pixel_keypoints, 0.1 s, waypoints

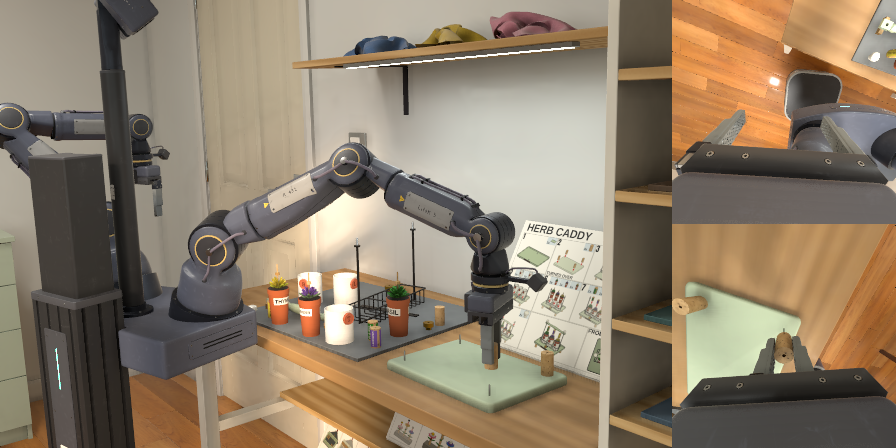R 281 236 1329, 4 99 16, -52 16 -84, 23. L -518 -37 1978, 4 99 17, 78 8 -62, 110. Base. Camera 564, -4 -99 -17

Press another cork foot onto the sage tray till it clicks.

R652608503654700496650706510 L305412500324480500294476500 B500500500
